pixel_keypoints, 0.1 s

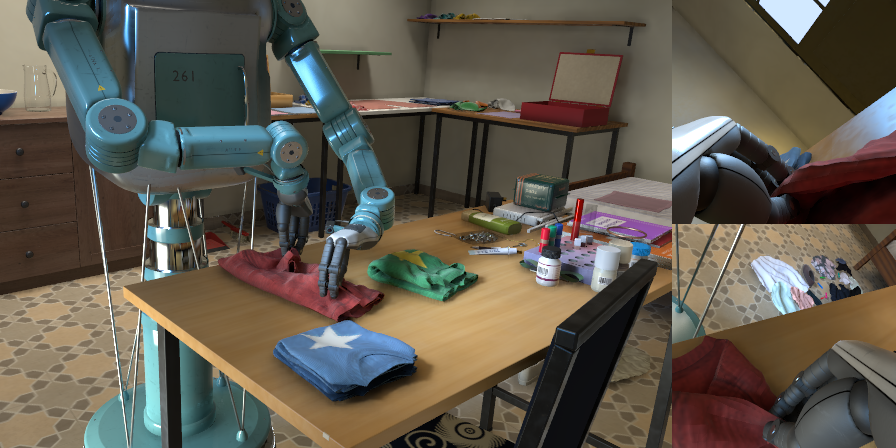R -93 53 1224, -16 99 4, 39 3 92, 0, tips 16 43 122, 19 56 125, 5 53 124. L -9 113 1067, -24 93 -29, 26 35 90, 0, tips 13 -46 121, 24 -54 125, 4 -56 124. Base. Camera 440, 4 -96 -28

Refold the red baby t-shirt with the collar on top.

R461448499449539498454539503t499499500i501498499m500502500 L510500500496601503492596499t502511503i498496501m500497501 B500500500
